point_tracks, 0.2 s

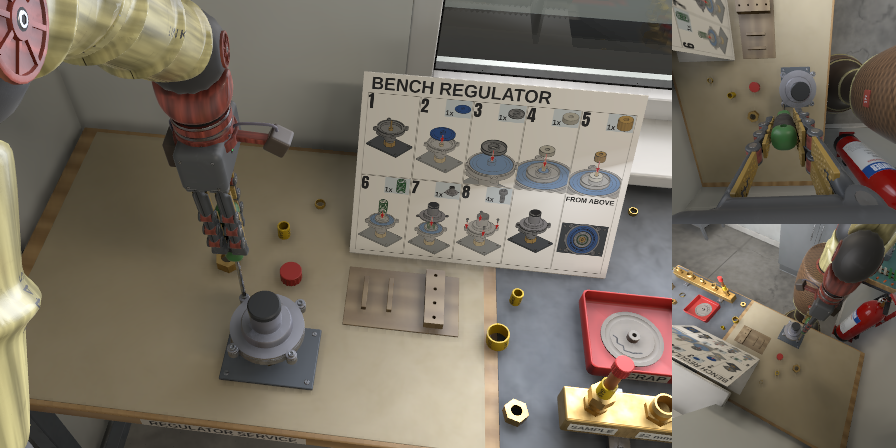R -131 6 875, 4 61 79, -11 79 -61, 30. Camera 950, 1 -61 -79
0: (213.4, 162.6, 0.780)
1: (234.6, 212.1, 0.890)
2: (226.7, 243.7, 0.859)

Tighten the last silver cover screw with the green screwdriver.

0: (215.7, 161.1, 0.783)
1: (241.8, 218.3, 0.886)
2: (219.2, 238.6, 0.866)
